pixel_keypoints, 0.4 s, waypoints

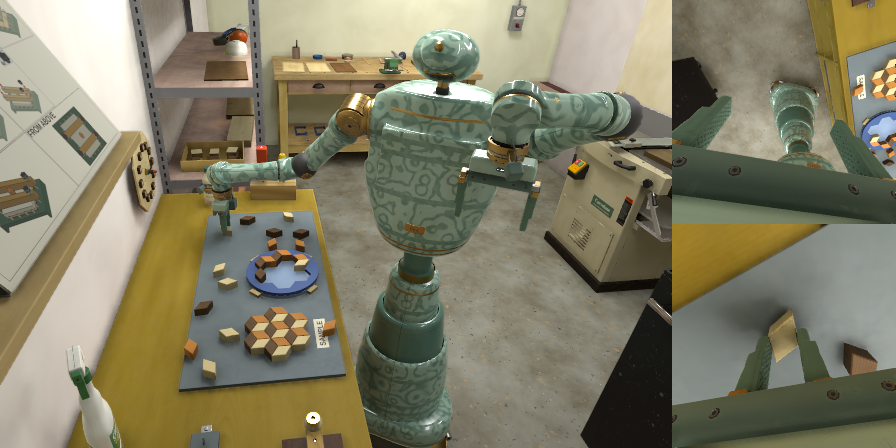R -401 7 1672, -4 85 52, 8 -52 85, 29. L 295 -15 877, -3 85 52, -92 -23 31, 110. Base. Camera 935, 4 -85 -52

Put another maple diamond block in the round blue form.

R387453495388501498391492493 L666400501618476501688499501 B500500500
